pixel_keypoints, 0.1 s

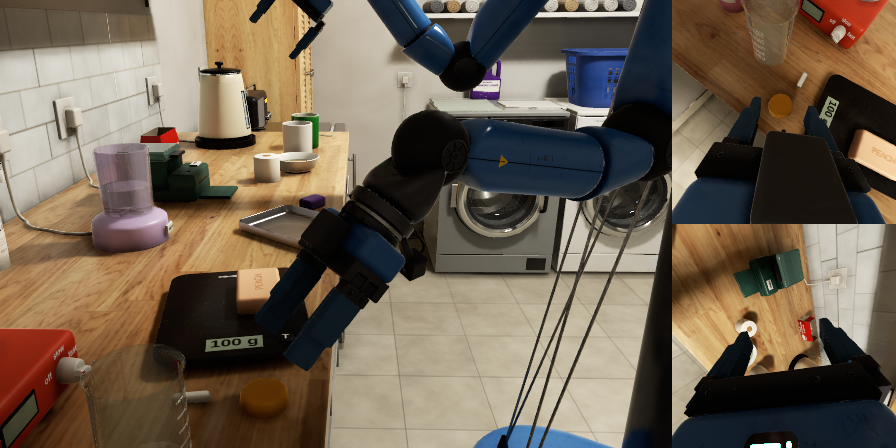R -121 -379 1145, -66 69 29, -74 -67 -11, 94. L -46 103 532, -62 78 -8, -47 -28 84, 63. Camera 338, -1 -94 -33

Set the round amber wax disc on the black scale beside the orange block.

R478148500 L525516500
